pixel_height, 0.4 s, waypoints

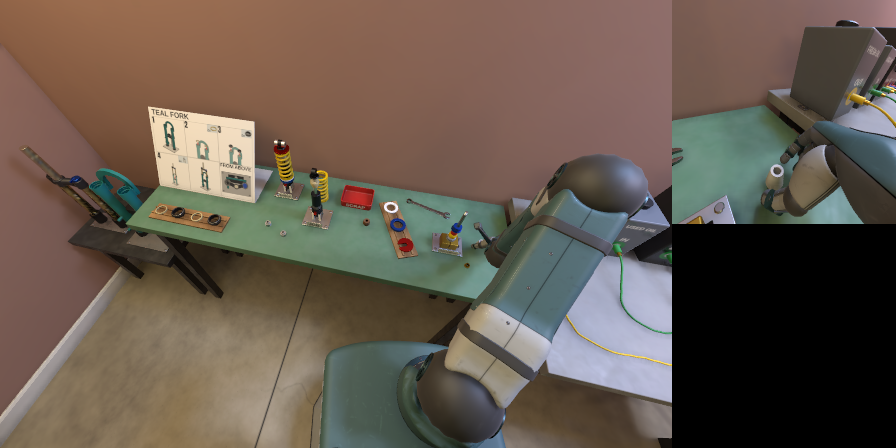R 501 777 497, -16 87 46, 95 0 31, 27, tips 16 18 124, 15 76 125, 6 44 74. Base. Camera 798, 0 80 60, 100 0 0

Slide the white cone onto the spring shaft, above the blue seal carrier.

R481243019500500500493t500505500i500496500m500500500 B500500500
